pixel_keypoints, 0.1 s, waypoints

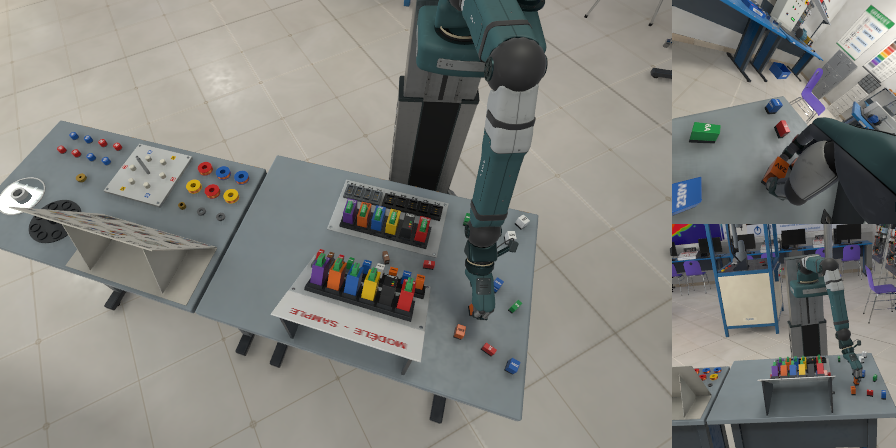R 366 218 1017, 8 51 86, -3 86 -51, 11, tips 15 28 124, 16 65 125, 7 44 67. Base. Camera 1044, -5 -51 -86

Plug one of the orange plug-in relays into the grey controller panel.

R662568506629577503633586517t502520494i503481493m500501497 B500500500
